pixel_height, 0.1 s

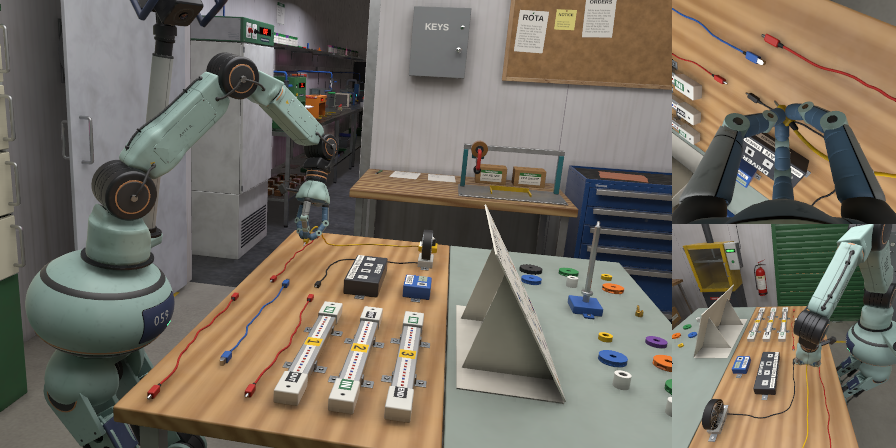R -56 451 1622, -10 92 -38, 30 39 87, 5, tips 0 -7 144, 12 4 145, -12 4 145. Base. Camera 561, 1 25 97, 100 -5 0

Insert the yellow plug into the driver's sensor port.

R319230122526503490495t500510494i481492488m519493488
